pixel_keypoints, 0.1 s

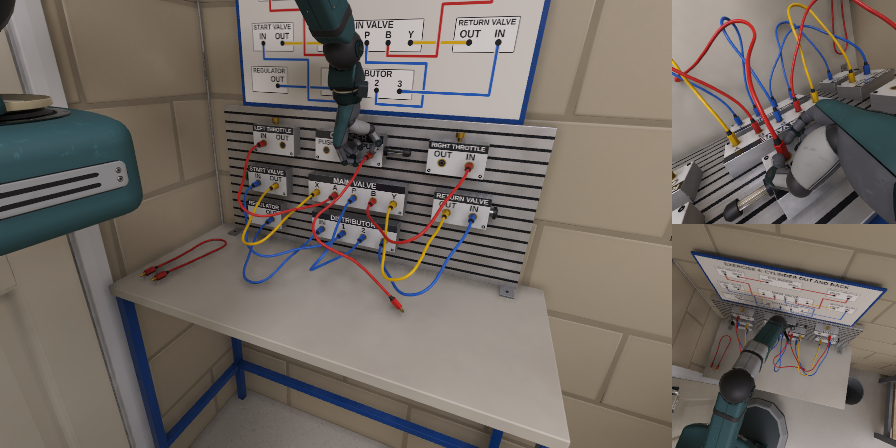R 78 -152 827, 70 57 43, -71 54 45, 10, tips 19 30 107, 18 64 108, 6 45 68. Camera 466, 2 -92 -39

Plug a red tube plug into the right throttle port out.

R493342494536389493524404497t500500500i500499500m500499505
